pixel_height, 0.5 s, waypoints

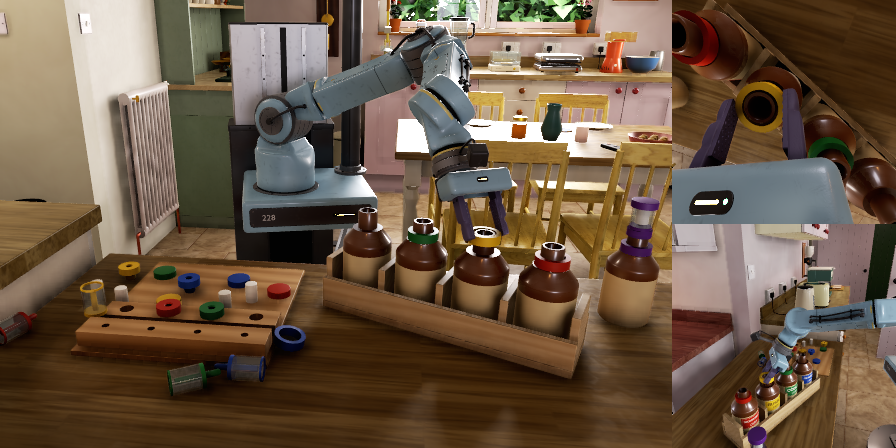R 197 292 764, 19 83 -53, -94 -1 -35, 46. Base. Camera 464, 0 35 94, 100 -1 0

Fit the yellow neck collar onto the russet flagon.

R469243152500500499497 B500500500
